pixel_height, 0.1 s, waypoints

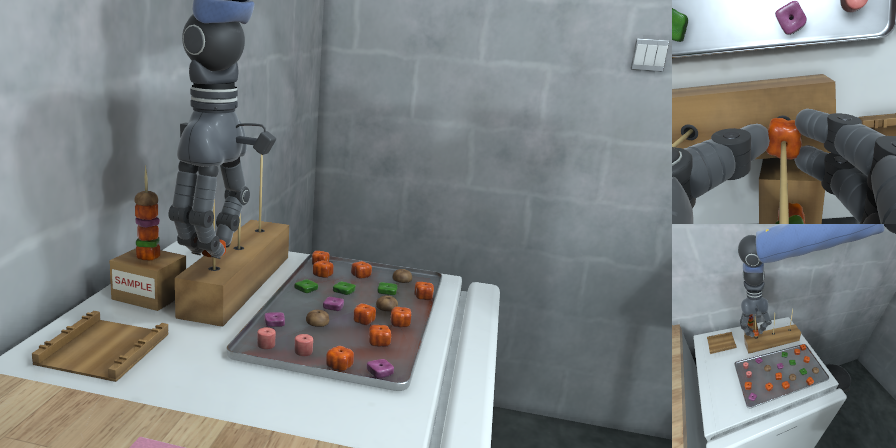R -149 310 869, 0 100 0, -40 1 -92, 18, tips 0 -22 176, 15 18 178, -15 20 178. Base. Camera 419, 2 31 95, 100 -6 0

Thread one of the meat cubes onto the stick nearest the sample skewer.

R214242100500500501486t500507497i500495498m500495498 B500501500
